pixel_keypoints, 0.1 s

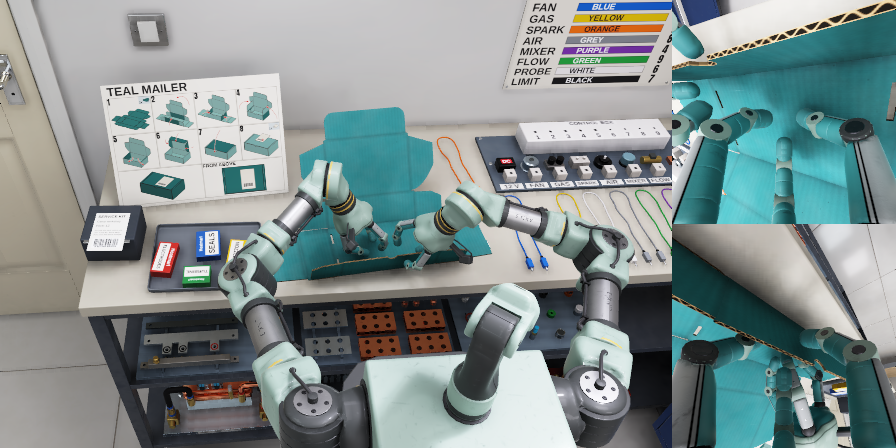R 166 62 1452, -41 43 81, -85 15 -51, 44, tips 0 -31 146, 25 12 146, -27 16 147. L 86 49 1507, 45 60 66, -77 63 -5, 28, tips 0 23 147, 19 -11 146, -19 -11 146. Base. Camera 1977, 4 -68 -73

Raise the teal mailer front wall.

R609519467593540474568553472t500501500i501503500m500500500 L513483500526541500544519500t500500500i501500500m499500500 B500500500
